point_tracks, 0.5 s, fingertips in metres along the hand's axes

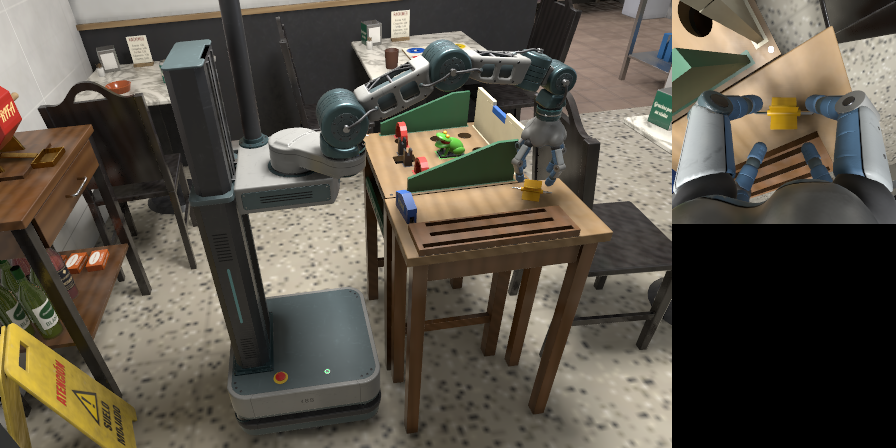R 546 -143 1312, 5 81 58, 39 52 -76, 82, tips 0 -50 157, 50 0 157, 0 50 158, -50 0 158. Base. Camera 761, -6 -81 -58
0: (543.6, 130.2, 1.243)
1: (522.0, 163.0, 1.351)
2: (548.5, 179.2, 1.274)
3 thumb: (0.000, -0.050, 0.157)
4 index: (0.050, 0.000, 0.157)
5 middle: (0.000, 0.050, 0.158)
6 ring: (-0.050, 0.000, 0.158)
base: (0.000, 0.000, 0.000)

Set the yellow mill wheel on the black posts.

0: (539.7, 147.5, 1.269)
1: (521.2, 179.4, 1.371)
2: (542.4, 193.3, 1.308)
3 thumb: (0.000, -0.041, 0.157)
4 index: (0.041, 0.000, 0.157)
5 middle: (0.000, 0.041, 0.158)
6 ring: (-0.039, 0.000, 0.157)
